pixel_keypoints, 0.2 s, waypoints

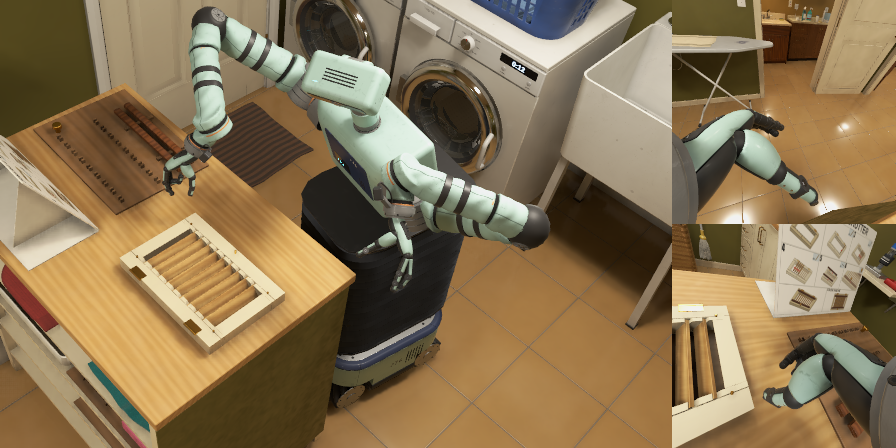R -378 -78 1927, 4 88 48, -99 -3 14, 21, tips 13 16 104, 13 62 105, 5 37 62. L 85 95 1616, -66 73 19, -70 -69 19, 81, tips 13 10 103, 18 -89 104, 3 -89 105. Base. Camera 1505, 10 -67 -74

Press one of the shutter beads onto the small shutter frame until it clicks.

R332371508346435514333435511t500500500i500500500m500500500 L580504500 B500500500
